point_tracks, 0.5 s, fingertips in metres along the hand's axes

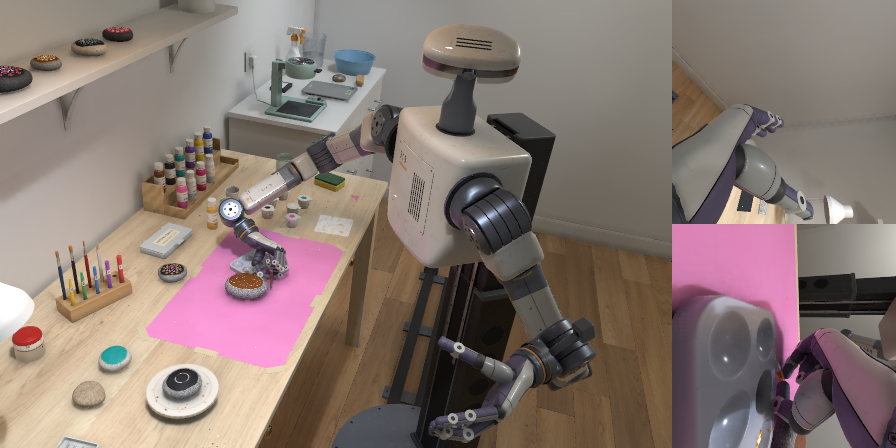R -175 157 1721, 6 97 -23, 100 -5 6, 0, tips 17 35 106, 19 54 108, 7 44 67, -9 41 60, -21 40 55. L 152 223 878, -97 -24 -9, 15 -81 56, 96, tips 15 12 123, 21 -106 124, 4 -106 125, -13 -107 122, -28 -104 102. Base. Camera 1030, 8 -86 -51
0: (269.6, 237.4, 1.749)
1: (267.7, 280.2, 1.720)
2: (275.0, 279.8, 1.721)
3 thumb: (0.017, 0.035, 0.106)
4 index: (0.019, 0.054, 0.108)
5 middle: (0.007, 0.044, 0.067)
6 ring: (-0.009, 0.041, 0.060)
7 little: (-0.021, 0.040, 0.055)
10: (523.8, 399.9, 0.889)
11: (445.4, 343.7, 0.911)
12: (441.3, 422.9, 0.846)
13 thumb: (0.015, 0.012, 0.123)
14 index: (0.021, -0.106, 0.124)
15 middle: (0.004, -0.106, 0.125)
16 ring: (-0.013, -0.107, 0.122)
17 little: (-0.028, -0.104, 0.102)
base: (0.000, 0.000, 0.000)

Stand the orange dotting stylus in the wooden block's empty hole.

0: (269.7, 236.0, 1.746)
1: (267.7, 278.9, 1.718)
2: (275.1, 278.5, 1.719)
3 thumb: (0.018, 0.038, 0.104)
4 index: (0.019, 0.051, 0.106)
6 ring: (-0.010, 0.041, 0.060)
7 little: (-0.021, 0.040, 0.054)
10: (523.8, 399.8, 0.889)
11: (445.3, 343.6, 0.911)
12: (441.3, 422.9, 0.846)
